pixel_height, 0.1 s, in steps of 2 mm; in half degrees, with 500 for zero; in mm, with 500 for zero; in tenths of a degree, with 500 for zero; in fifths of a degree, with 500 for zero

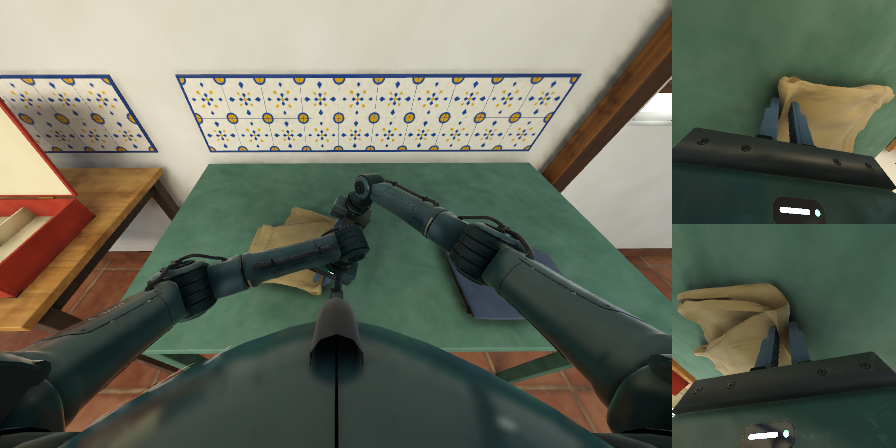R 10 561 480, -36 93 9, 90 37 -23, 15. L -42 561 303, -34 93 12, -91 -36 22, 15. Base. Head 0 48. Camera 1382, 0 74 67, 100 0 0

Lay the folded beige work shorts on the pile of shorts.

R337229410501500504495 L319278410501500504495 B500500500
